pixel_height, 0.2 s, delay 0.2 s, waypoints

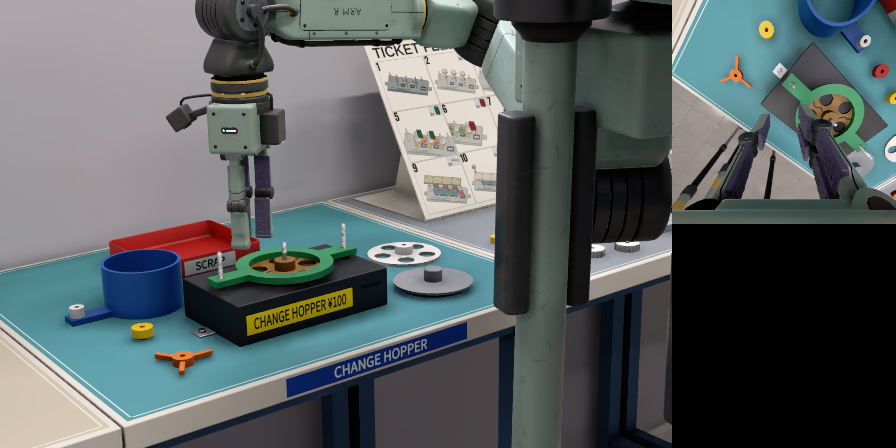R -114 348 1207, -1 100 0, 23 0 97, 36. Base. Camera 479, -1 28 96, 100 3 0

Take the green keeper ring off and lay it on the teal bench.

R266233114501512499500 B500500500
